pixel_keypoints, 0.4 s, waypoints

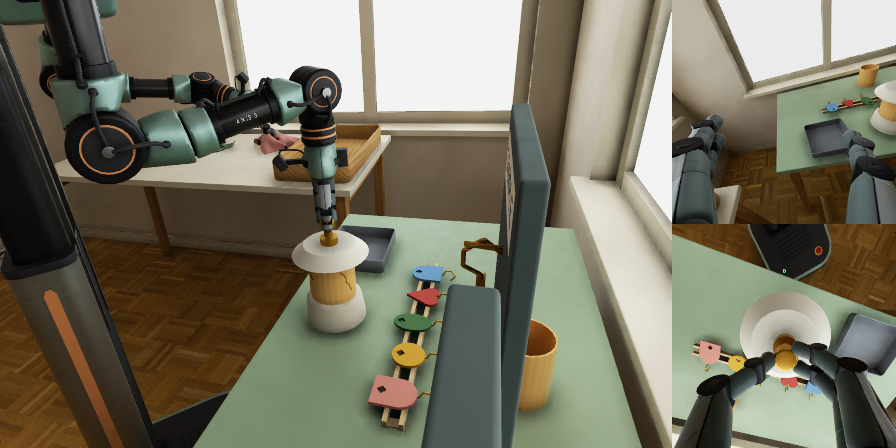R -17 -8 817, 8 89 44, -6 -44 90, 16, tips 0 -17 145, 12 16 146, -12 17 146. L -139 -282 1160, 93 34 -12, -33 68 -66, 126, tips 0 75 145, 12 -74 147, -12 -74 147. Base. Camera 578, -8 -89 -45

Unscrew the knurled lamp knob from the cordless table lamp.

R485399501495494513486491488t500515494i500489496m500489496 L405317500435361500457317500 B500500500
